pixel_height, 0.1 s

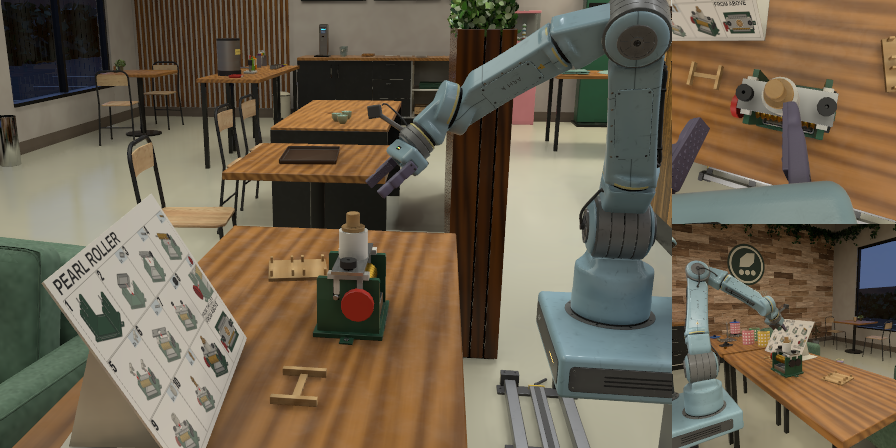R 68 286 1283, -74 66 -16, -20 0 98, 72. Base. Camera 547, 0 27 96, 100 0 0

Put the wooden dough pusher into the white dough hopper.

R380170280500500500500 B500500500
